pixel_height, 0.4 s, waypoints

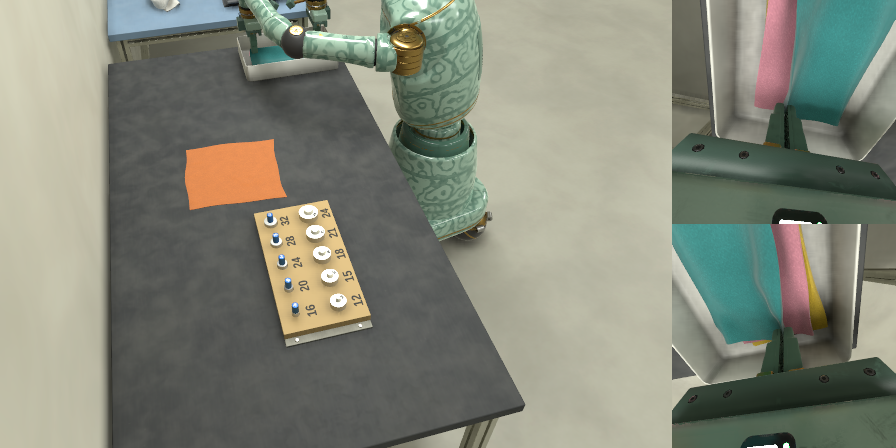R -63 1030 1866, 0 100 0, -27 0 96, 2. L -272 1029 1808, 1 100 0, 26 0 -97, 3. Base. Camera 1078, 0 72 69, 100 0 0

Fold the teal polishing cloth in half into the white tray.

R314038039500500500498 L252047039500500500502 B500500500
